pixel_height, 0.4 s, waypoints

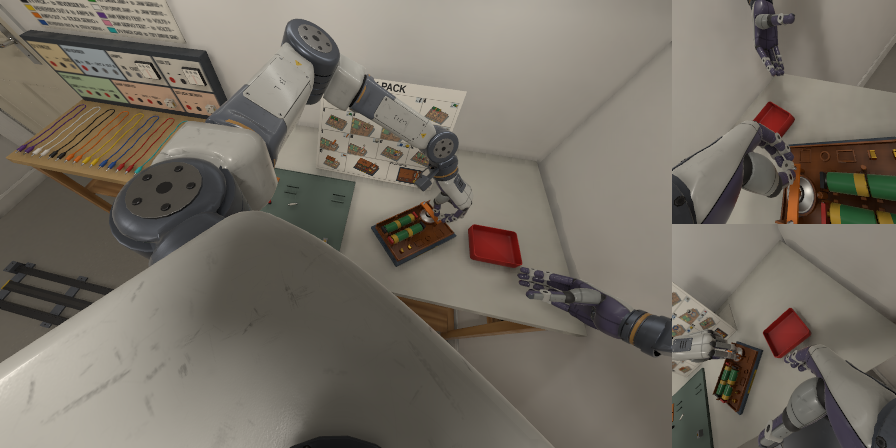R 418 483 128, -83 41 38, 56 61 57, 96, tips 15 -12 123, 21 106 124, 4 106 125, -13 107 122, -28 104 102. L 306 550 340, -1 100 0, -83 -1 56, 9, tips 15 -34 124, 24 -58 125, 6 -58 125, -10 -43 56, -22 -42 50. Base. Head 47 60. Camera 629, 0 87 49, 100 0 0

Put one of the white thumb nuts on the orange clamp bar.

R528282146t500500500i500500500r500500500l500500500 L440216070500500500491t501487496i499507498m500506497r500500500l500500500 B500500500
